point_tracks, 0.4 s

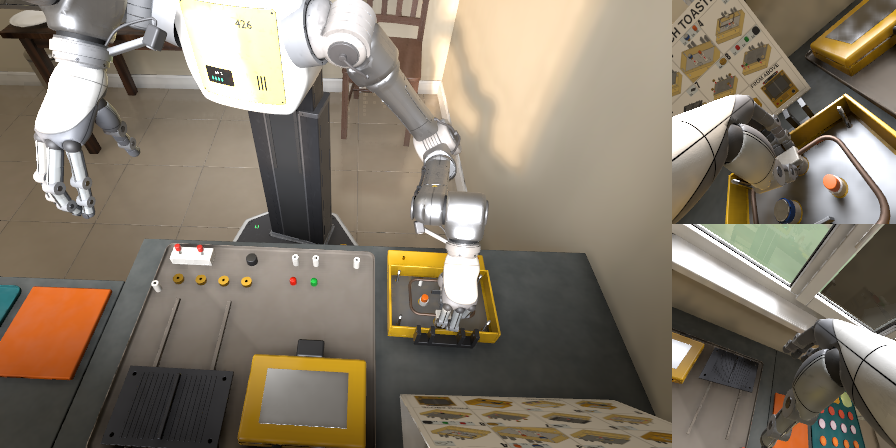R -318 -67 567, 0 64 77, -30 74 -61, 104, tips 9 -10 133, 25 112 135, 7 113 135, -11 113 131. L 231 193 855, 1 68 73, 8 -73 68, 16, tips 16 -33 134, 26 -66 135, 8 -65 135, -11 -46 60. Base. Camera 836, 0 -64 -77
0: (65.7, 102.0, 0.474)
1: (136.3, 148.5, 0.604)
2: (79.7, 206.9, 0.530)
3: (0.009, -0.010, 0.133)
4: (0.025, 0.112, 0.135)
5: (0.007, 0.113, 0.135)
6: (-0.011, 0.113, 0.131)
10: (454.9, 281.2, 0.768)
11: (442.5, 306.3, 0.868)
12: (444.3, 321.3, 0.843)
13: (0.016, -0.033, 0.134)
14: (0.026, -0.066, 0.135)
15: (0.008, -0.065, 0.135)
16: (-0.011, -0.046, 0.060)
base: (0.000, 0.000, 0.000)

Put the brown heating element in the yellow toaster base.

0: (66.2, 103.2, 0.474)
1: (136.7, 149.4, 0.604)
2: (80.2, 208.0, 0.529)
10: (455.6, 280.4, 0.766)
11: (443.5, 308.9, 0.861)
12: (444.5, 317.7, 0.846)
13: (0.012, -0.062, 0.123)
14: (0.024, -0.054, 0.131)
15: (0.007, -0.055, 0.131)
16: (-0.011, -0.046, 0.061)
